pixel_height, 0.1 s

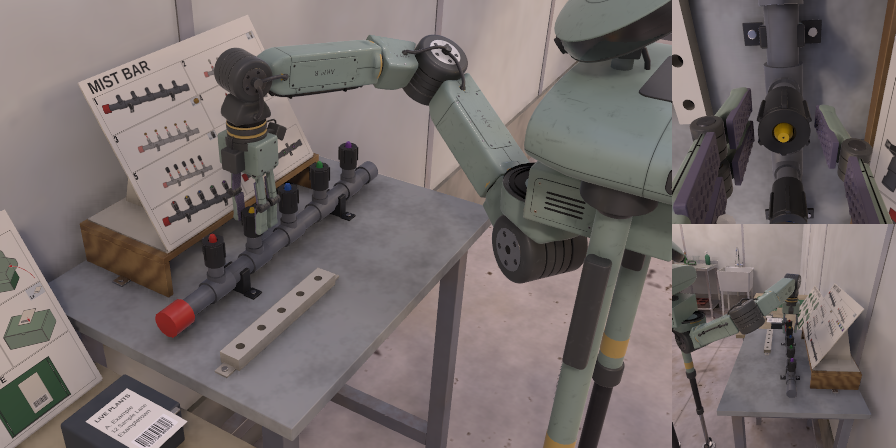R -139 676 1118, 0 100 0, -81 0 58, 46. Base. Camera 798, 0 53 85, 100 0 0

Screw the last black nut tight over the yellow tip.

R252213123500494500500 B500500500
